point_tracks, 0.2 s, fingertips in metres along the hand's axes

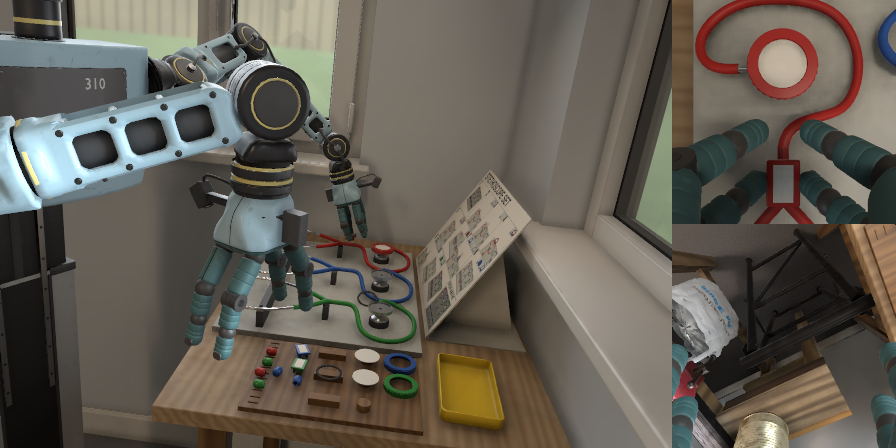R -84 94 580, -10 95 31, 54 -21 81, 112, tips 19 -66 131, 19 66 131, -19 66 131, -19 -66 131. L 52 19 1399, 25 93 27, -10 30 -95, 18, tips 19 17 131, 19 -17 131, -19 -17 131, -19 17 131. Base. Camera 522, 9 -95 -31
0: (259.8, 203.2, 0.543)
1: (207.5, 337.8, 0.526)
2: (292.0, 293.6, 0.633)
3 thumb: (0.019, -0.066, 0.131)
4 index: (0.019, 0.066, 0.131)
5 middle: (-0.019, 0.066, 0.131)
6 ring: (-0.019, -0.066, 0.131)
10: (343.7, 185.2, 1.367)
11: (355.1, 233.0, 1.381)
12: (356.2, 228.3, 1.417)
13 thumb: (0.019, 0.017, 0.131)
14 index: (0.019, -0.017, 0.131)
15 middle: (-0.019, -0.017, 0.131)
16 ring: (-0.019, 0.017, 0.131)
base: (0.000, 0.000, 0.000)

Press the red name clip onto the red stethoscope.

0: (259.8, 203.0, 0.543)
1: (207.6, 337.5, 0.527)
2: (292.1, 293.5, 0.634)
10: (343.7, 185.3, 1.367)
11: (355.1, 233.2, 1.381)
12: (356.1, 228.4, 1.417)
15 middle: (-0.019, -0.012, 0.130)
16 ring: (-0.019, 0.012, 0.130)
